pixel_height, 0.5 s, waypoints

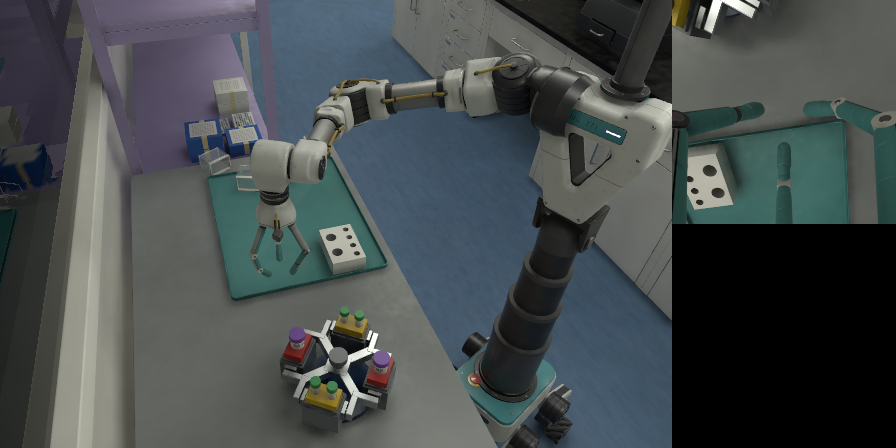R -121 863 823, -1 100 -1, -93 0 38, 47, tips 0 -30 199, 26 15 200, -25 15 199. Base. Camera 1054, 1 66 75, 100 -1 0

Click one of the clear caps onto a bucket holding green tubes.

R279266191t500500500i500500500m500500500 B444383500
